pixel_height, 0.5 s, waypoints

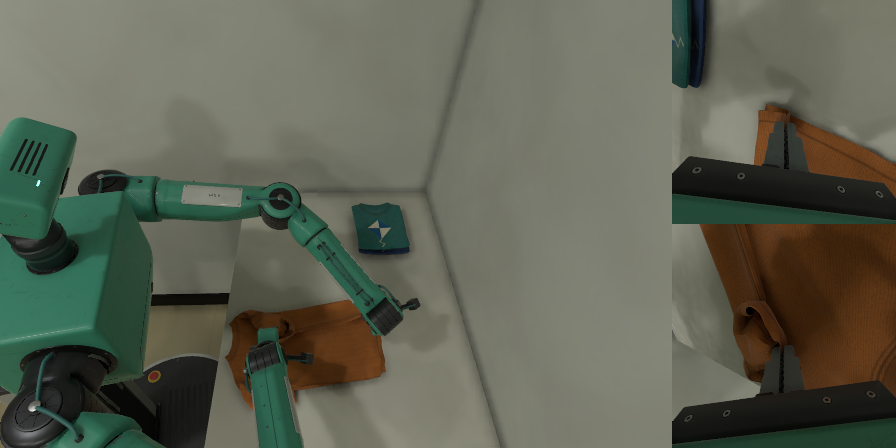R -139 980 467, -9 80 59, 10 60 -79, 2. L 144 987 580, 1 82 57, 12 56 -82, 2. Base. Camera 1018, 3 73 68, 100 -4 0

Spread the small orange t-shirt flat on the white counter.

R270338044518501502498 L373309031501500500498 B500500500
